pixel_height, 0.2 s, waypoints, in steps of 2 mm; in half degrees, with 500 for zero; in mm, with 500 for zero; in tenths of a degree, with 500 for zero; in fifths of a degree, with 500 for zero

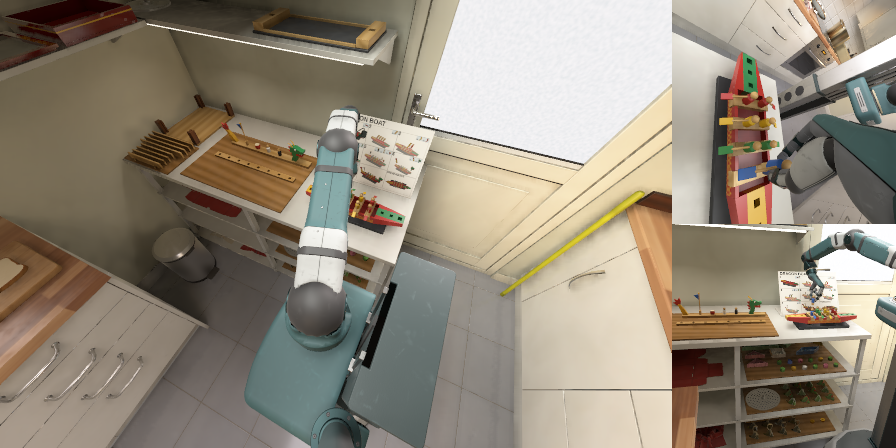R 32 689 700, -29 96 5, 27 13 -95, 5, tips 15 34 124, 15 63 125, 7 45 63. Base. Head -65 55. Camera 1671, 0 82 57, 100 0 0

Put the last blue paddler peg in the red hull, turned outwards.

R340182478499498500495t501508498i501493497m500500500 B500500500
